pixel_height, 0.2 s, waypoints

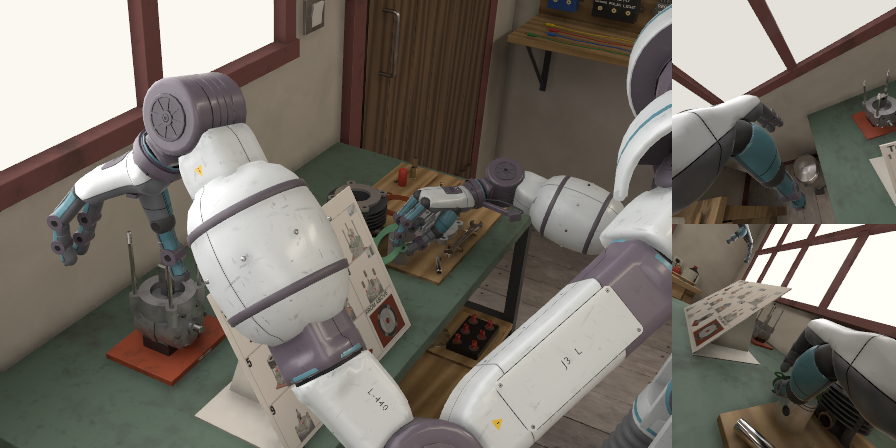R 175 964 1545, -59 76 -26, -73 -65 -22, 7, tips 21 39 153, 23 77 155, 9 54 93. L -240 599 909, 0 100 0, 95 0 -31, 119, tips 21 14 152, 30 -130 154, 6 -130 154. Base. Camera 1038, 2 51 86, 100 -3 0

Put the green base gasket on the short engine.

R404243072500500500501t500500500i500500501m500500500 L126256440 B500500500
